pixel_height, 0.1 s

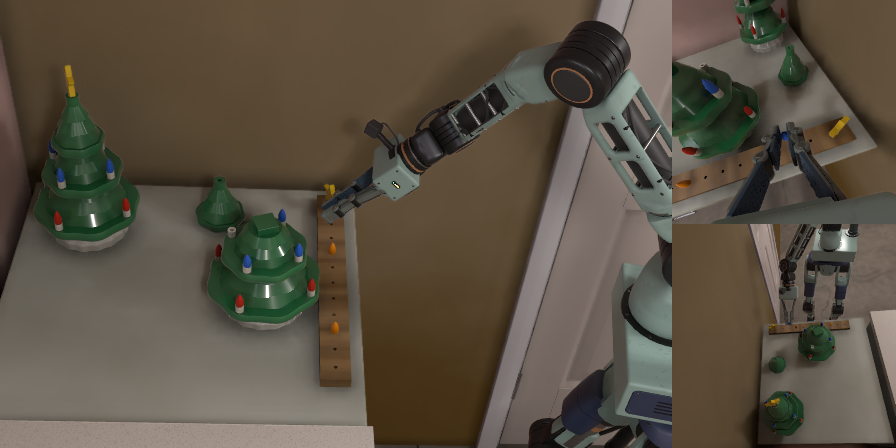R 69 1172 1325, -69 73 5, 7 0 100, 12. Camera 1269, 4 67 74, 100 -6 0

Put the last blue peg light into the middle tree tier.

R323195140501509509488
